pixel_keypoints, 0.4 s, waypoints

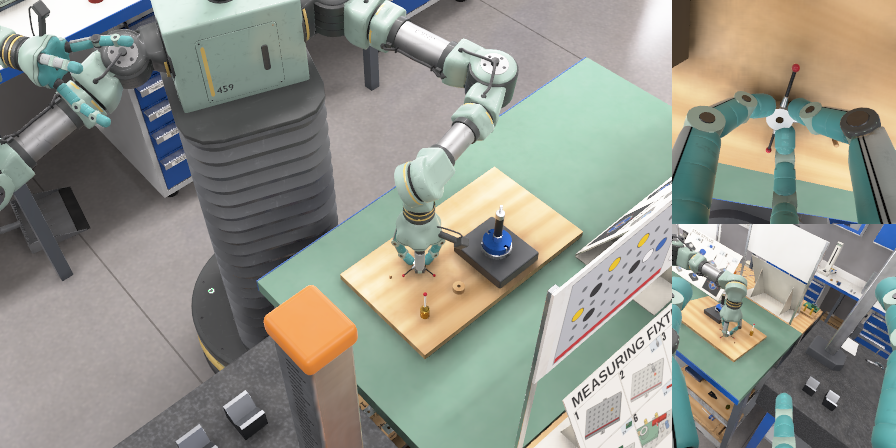R -392 -246 1399, 92 30 -24, -38 82 -43, 142, tips 0 -82 147, 71 41 147, -71 41 147. L 165 76 1667, 7 64 76, -2 77 -64, 16, tips 0 13 146, 15 -7 146, -16 -8 146. Base. Camera 1370, -7 -64 -77

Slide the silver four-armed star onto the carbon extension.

R207253500290227500242335500 L589451456591518462586507456t500494497i488505494m511505495 B500500500
